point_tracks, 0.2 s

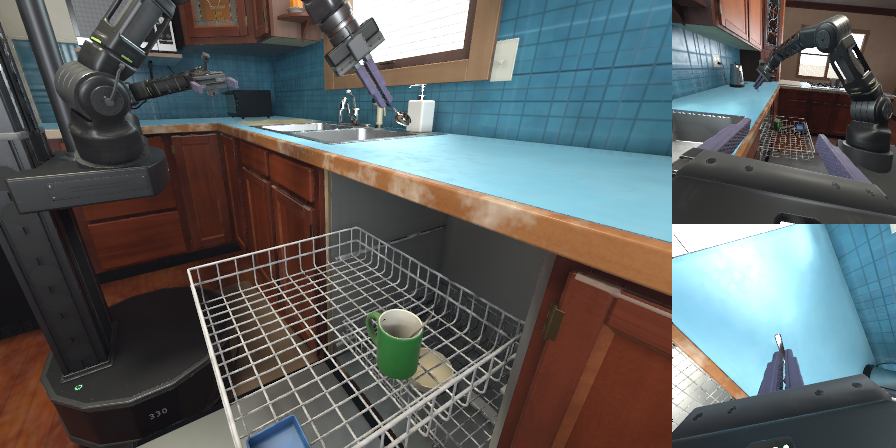R 105 -275 660, 58 67 46, 79 -59 -14, 6. L -406 -472 1030, 54 47 -70, -84 33 -43, 110. Camera 1031, -1 -92 -38
0: (352.6, 47.3, 0.605)
1: (377.9, 102.3, 0.662)
2: (387.7, 94.6, 0.658)
10: (208.5, 81.0, 1.114)
11: (197.5, 88.4, 1.002)
12: (235.6, 83.3, 1.058)

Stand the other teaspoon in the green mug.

0: (343.1, 45.7, 0.558)
1: (375.0, 101.5, 0.617)
2: (383.2, 95.2, 0.609)
10: (208.5, 81.0, 1.114)
11: (197.5, 88.5, 1.002)
12: (235.6, 83.4, 1.058)
